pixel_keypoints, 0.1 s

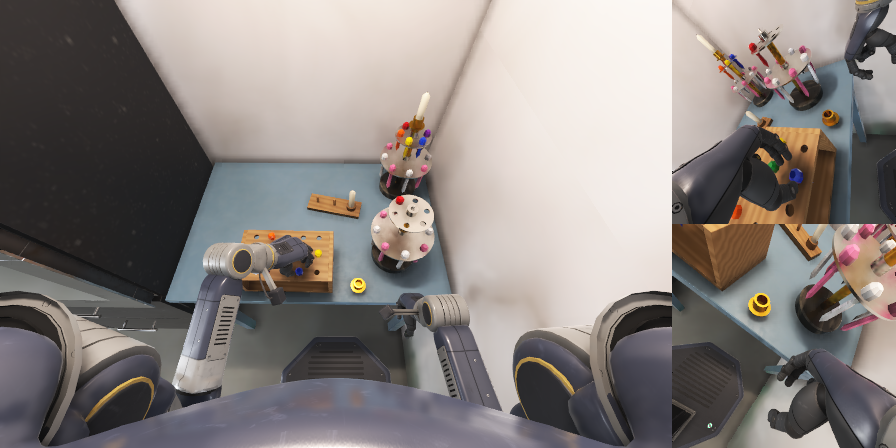R 190 276 677, -1 83 56, 0 -56 83, 41, tips 15 19 124, 24 75 126, 7 74 125, -10 40 66, -22 39 60. L -101 117 665, 0 51 86, -75 57 -33, 29, tips 15 -24 125, 24 -69 125, 6 -69 125, -10 -40 66, -22 -39 60. Base. Head 0 59. Camera 786, 0 -52 -86

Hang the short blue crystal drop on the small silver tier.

R575604500570665495565631505t500499500m500500500r500500499l501500499 L456540523456575519469558520t500500500i500500500m500500500r500500499l500500500
